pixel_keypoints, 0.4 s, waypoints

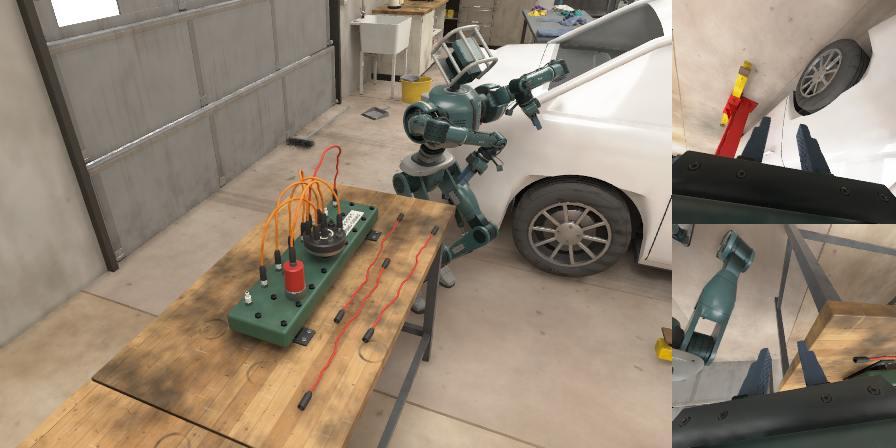R 525 -183 2017, -54 69 48, -6 54 -84, 36. L 883 -435 2123, 57 69 44, 1 -55 84, 36. Base. Camera 990, -2 -85 -53

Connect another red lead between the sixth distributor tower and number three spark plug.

R643401500623429500625438500 L688318500 B557532421
